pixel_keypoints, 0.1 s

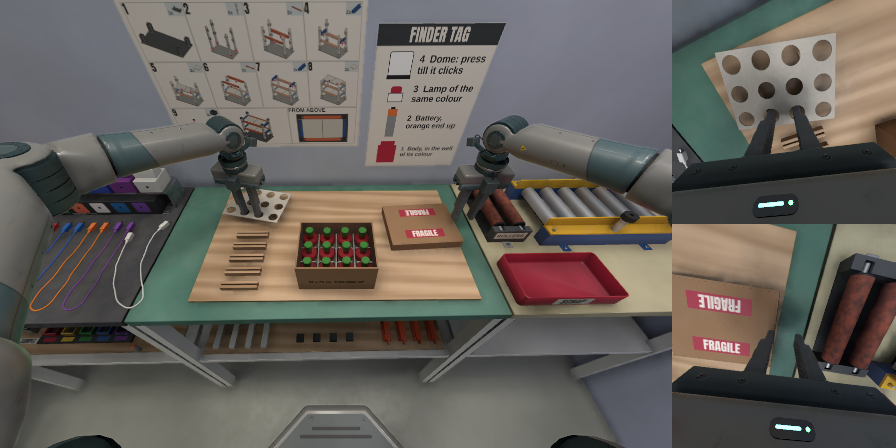R 378 -26 767, 0 67 74, 100 -5 4, 37. L -265 -39 803, -1 67 75, 98 17 -14, 33. Base. Head 0 48. Camera 614, 0 -67 -74

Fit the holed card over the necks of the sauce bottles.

R642438501 L404435502422482503409479501 B500500500
